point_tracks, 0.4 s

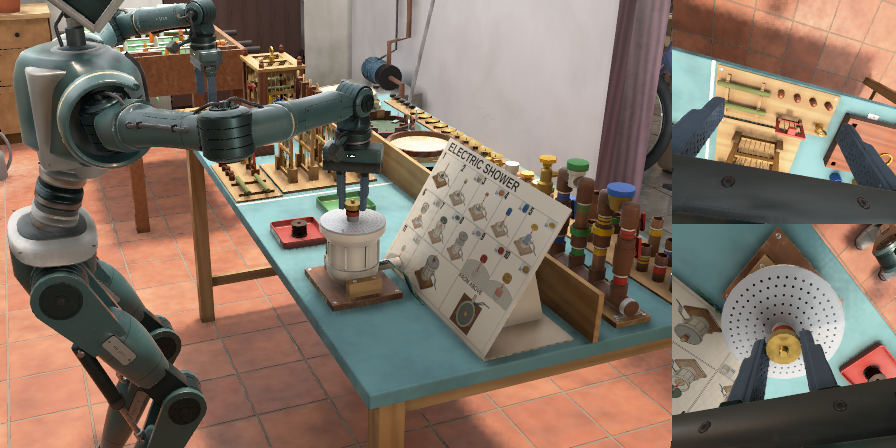R 33 -41 1589, 0 91 42, -98 -8 18, 31. L -335 -335 2085, 0 91 41, -39 -37 84, 110. Base. Camera 791, 0 -91 -41
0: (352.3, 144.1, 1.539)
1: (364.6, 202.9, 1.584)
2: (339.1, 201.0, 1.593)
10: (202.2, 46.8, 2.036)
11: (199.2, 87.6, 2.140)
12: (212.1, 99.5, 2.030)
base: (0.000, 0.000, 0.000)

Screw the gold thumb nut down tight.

0: (352.4, 144.1, 1.539)
1: (367.7, 204.5, 1.577)
2: (336.6, 199.5, 1.600)
10: (202.5, 46.7, 2.036)
11: (199.5, 87.5, 2.139)
12: (212.3, 99.4, 2.030)
